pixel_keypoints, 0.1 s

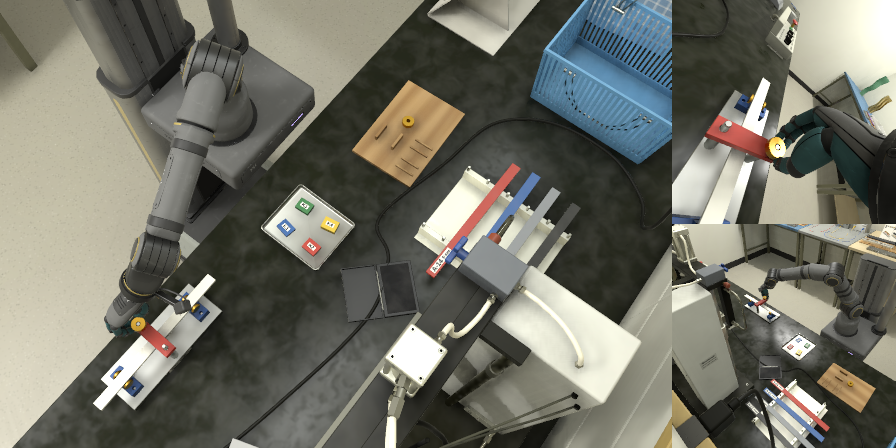R -360 178 1188, 3 35 94, -84 51 -16, 15, tips 5 27 103, 19 56 104, 6 53 104. Base. Camera 1222, 0 -37 -93

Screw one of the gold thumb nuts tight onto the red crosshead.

R281623497308648494296648499t509511498i500498500m499496499 B500500500
